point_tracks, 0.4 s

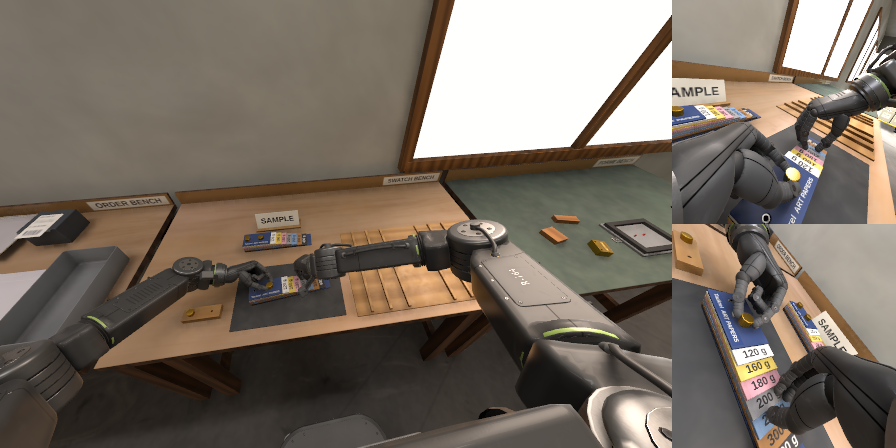R -93 168 679, -2 70 71, -68 -53 50, 14, tips 13 26 105, 18 52 105, 3 53 105, -11 54 102, -23 55 92. L -199 174 649, 76 64 13, -43 64 -64, 5, tips 13 -27 105, 13 -53 106, 6 -37 55, -8 -35 49, -18 -34 44. Base. Camera 625, 0 -71 -70
0: (300.8, 254.5, 0.594)
1: (307.8, 281.9, 0.671)
2: (300.9, 274.6, 0.688)
3: (0.013, 0.026, 0.105)
4: (0.018, 0.052, 0.105)
5: (0.003, 0.053, 0.105)
6: (-0.011, 0.054, 0.102)
7: (-0.023, 0.055, 0.092)
10: (232.5, 257.5, 0.634)
11: (263.6, 286.7, 0.641)
12: (269.0, 279.7, 0.657)
13: (0.013, -0.027, 0.105)
14: (0.013, -0.053, 0.106)
15: (0.006, -0.037, 0.055)
16: (-0.008, -0.035, 0.049)
17: (-0.018, -0.034, 0.044)
base: (0.000, 0.000, 0.000)

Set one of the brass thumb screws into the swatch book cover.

0: (301.5, 257.2, 0.603)
1: (309.5, 285.0, 0.678)
2: (301.7, 276.8, 0.698)
3: (0.013, 0.027, 0.104)
4: (0.019, 0.062, 0.107)
5: (0.003, 0.054, 0.107)
10: (233.0, 257.7, 0.636)
11: (263.5, 287.4, 0.642)
12: (269.8, 279.3, 0.661)
13: (0.012, -0.025, 0.105)
14: (0.013, -0.055, 0.106)
15: (0.006, -0.037, 0.056)
16: (-0.009, -0.034, 0.049)
